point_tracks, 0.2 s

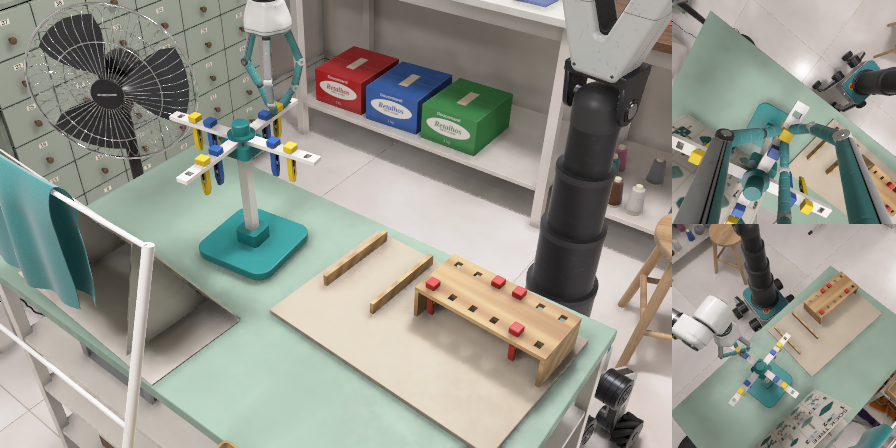R -114 -223 1347, 3 79 61, 85 31 -43, 14, tips 0 -10 198, 12 8 199, -13 9 199. Base. Camera 907, -2 -79 -61
0: (268.4, 41.6, 1.274)
1: (266.3, 100.5, 1.355)
2: (281.2, 104.9, 1.340)
3: (0.000, -0.010, 0.198)
4: (0.012, 0.008, 0.199)
5: (-0.013, 0.009, 0.199)
base: (0.000, 0.000, 0.000)

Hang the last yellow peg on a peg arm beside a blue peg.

0: (268.4, 41.2, 1.274)
1: (269.3, 101.0, 1.351)
2: (278.0, 103.6, 1.343)
3: (0.000, -0.009, 0.198)
4: (0.007, 0.007, 0.198)
5: (-0.008, 0.007, 0.198)
